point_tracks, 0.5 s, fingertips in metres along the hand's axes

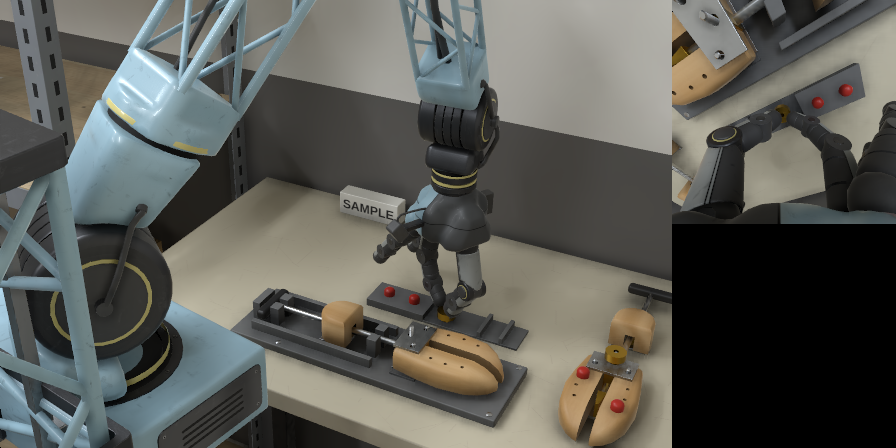R 155 103 1343, 0 87 50, -50 -43 75, 6, tips 0 -15 175, 30 124 157, 0 14 178, -30 125 157. Camera 795, -1 -87 -49
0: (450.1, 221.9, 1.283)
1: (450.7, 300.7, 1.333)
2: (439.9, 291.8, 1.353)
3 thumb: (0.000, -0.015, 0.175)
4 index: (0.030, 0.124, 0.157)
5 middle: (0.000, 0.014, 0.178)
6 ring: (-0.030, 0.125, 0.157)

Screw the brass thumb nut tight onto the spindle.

0: (450.0, 222.5, 1.284)
1: (449.4, 300.3, 1.336)
2: (441.0, 293.3, 1.351)
3 thumb: (0.000, -0.001, 0.170)
4 index: (0.030, 0.117, 0.163)
5 middle: (0.000, -0.008, 0.168)
6 ring: (-0.030, 0.118, 0.163)
